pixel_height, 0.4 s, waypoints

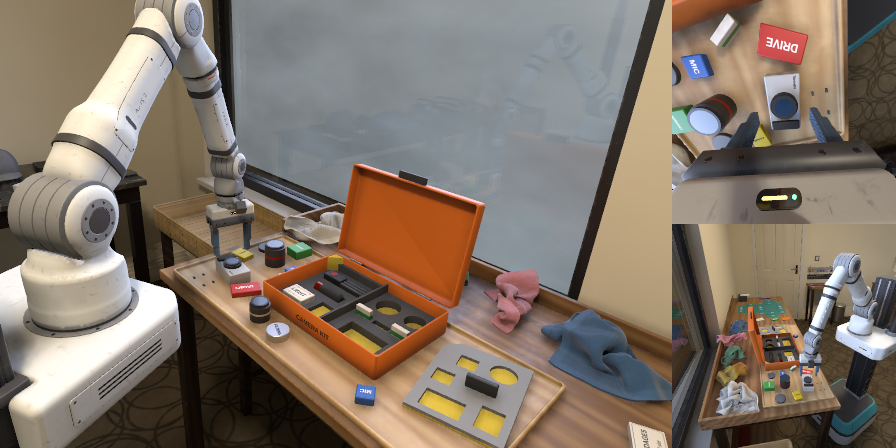R -244 554 1111, 0 100 0, -83 0 -56, 72. Camera 645, 2 39 92, 100 -5 0

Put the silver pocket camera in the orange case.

R232262045500500500500
